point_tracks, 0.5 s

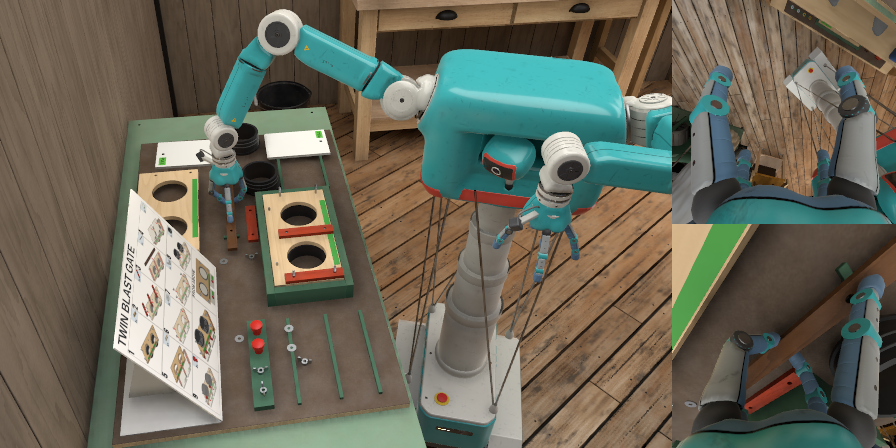R -287 -65 1721, -2 74 67, 99 -10 13, 18, tips 0 -15 122, 89 0 114, 0 16 122, -90 0 114. L 381 48 1222, -2 75 67, -98 -14 12, 126, tips 0 73 123, 73 0 123, 0 -73 123, -73 0 123. Base. Camera 1135, 2 -75 -67
0: (223.7, 162.8, 1.641)
1: (221.1, 199.5, 1.719)
2: (235.3, 198.2, 1.724)
3: (0.000, -0.015, 0.122)
4: (0.089, 0.000, 0.114)
5: (0.000, 0.016, 0.122)
6: (-0.090, 0.000, 0.114)
10: (550.5, 199.9, 1.142)
11: (496.2, 242.8, 1.231)
12: (574.4, 253.9, 1.213)
13: (0.000, 0.073, 0.123)
14: (0.073, 0.000, 0.123)
15: (0.000, -0.073, 0.123)
16: (-0.073, 0.000, 0.123)
base: (0.000, 0.000, 0.000)

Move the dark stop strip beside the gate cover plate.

0: (214.3, 153.5, 1.619)
1: (214.8, 190.8, 1.698)
2: (223.6, 190.0, 1.701)
3: (0.000, 0.004, 0.110)
4: (0.085, 0.000, 0.118)
5: (0.000, -0.013, 0.102)
6: (-0.085, 0.000, 0.117)
10: (550.4, 199.9, 1.142)
11: (496.1, 242.8, 1.231)
12: (574.4, 253.9, 1.213)
